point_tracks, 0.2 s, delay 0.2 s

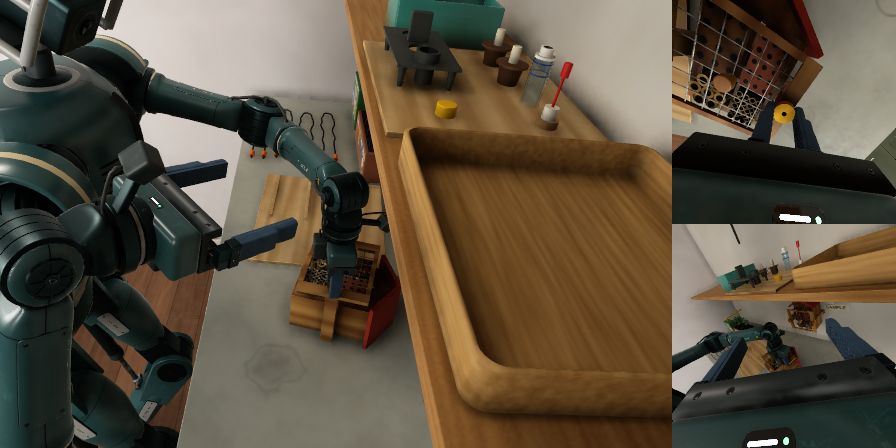R -92 -27 551, 69 -25 68, 68 55 -49, 110. L -4 114 982, -10 80 60, 11 60 -79, 26. Base. Camera 822, 11 -80 -60
0: (139.4, 227.2, 0.470)
1: (212.5, 167.0, 0.583)
2: (286.8, 231.9, 0.519)
10: (339.3, 233.9, 0.910)
11: (334.0, 293.0, 0.964)
12: (331.4, 275.8, 1.000)
base: (0.000, 0.000, 0.000)

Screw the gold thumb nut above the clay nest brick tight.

0: (140.0, 227.8, 0.470)
1: (213.0, 167.4, 0.583)
2: (287.4, 232.5, 0.519)
10: (339.3, 234.1, 0.910)
11: (329.4, 287.2, 0.975)
12: (336.5, 281.9, 0.988)
